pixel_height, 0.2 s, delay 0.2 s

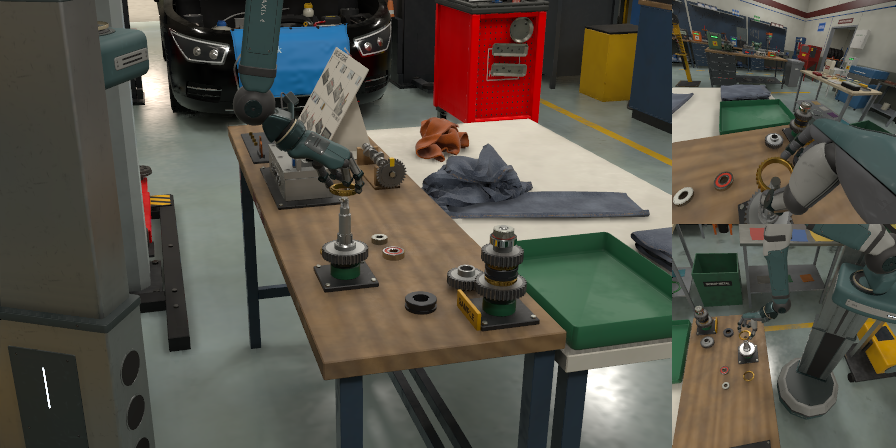R 7 499 1499, 27 86 44, 85 0 -52, 32, tips 15 14 124, 15 78 125, 6 45 62. Base. Camera 698, -1 36 93, 100 2 0

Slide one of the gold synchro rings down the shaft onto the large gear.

R343202162500500500485t501514498i501486498m500500500 B500500500
